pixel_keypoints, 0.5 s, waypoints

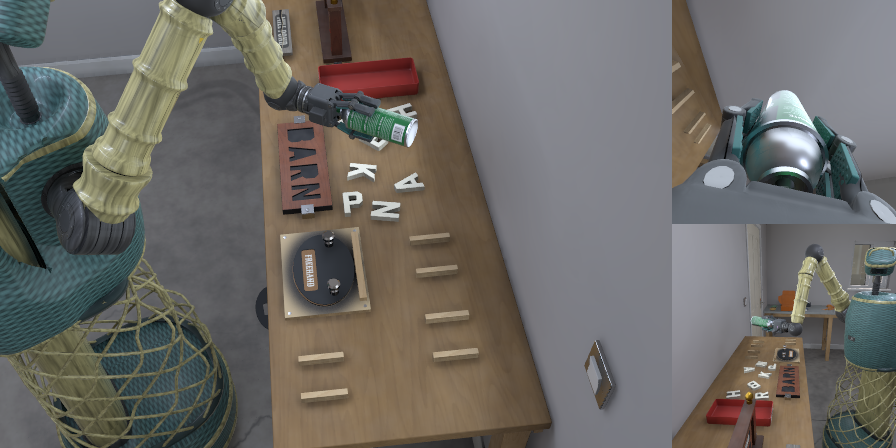R 76 -236 1695, 89 33 -32, -3 -64 -77, 64. Camera 1470, -4 -64 -77

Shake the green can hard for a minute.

R457308512503348510501311515
